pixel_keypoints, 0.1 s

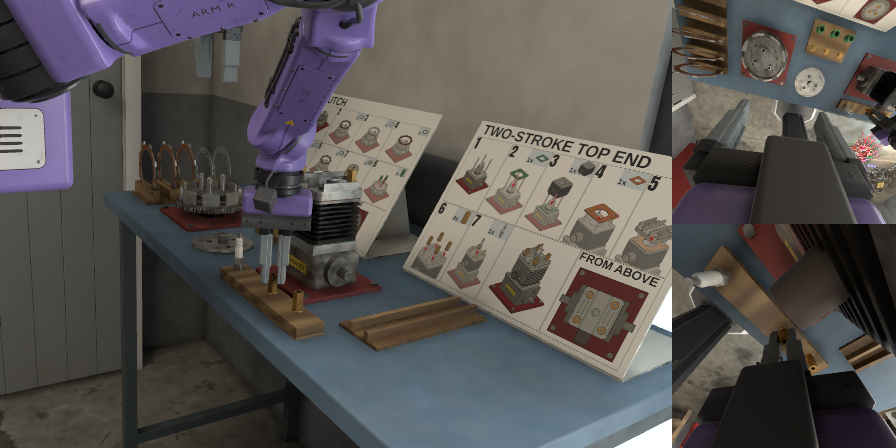R -91 71 891, -8 96 28, 99 6 10, 12. L -224 -282 1150, -8 96 28, 61 27 -75, 94. Base. Camera 371, 8 -96 -28

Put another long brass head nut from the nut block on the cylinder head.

R442432494431553495445554494 L382173500 B500500500
